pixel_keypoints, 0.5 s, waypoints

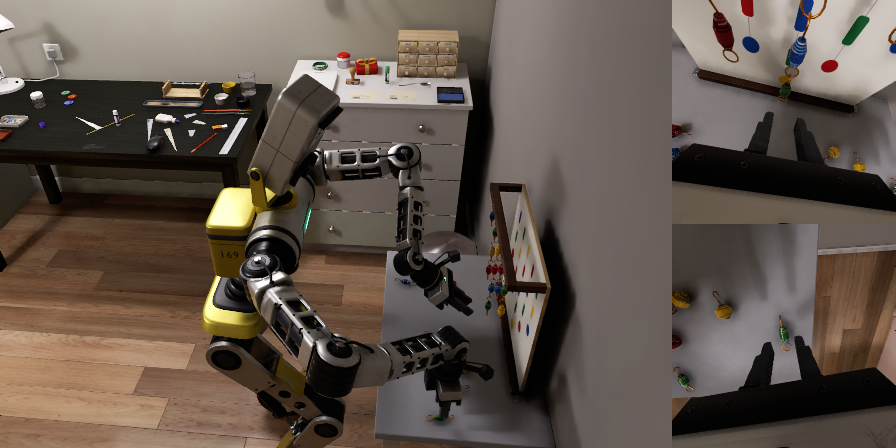R 243 415 1341, 3 79 61, 6 61 -79, 30. L 340 211 1517, 76 56 32, -11 60 -79, 30. Base. Camera 1205, -3 -80 -61

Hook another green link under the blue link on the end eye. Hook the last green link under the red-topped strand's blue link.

L573598482585658501583638501 B500500500
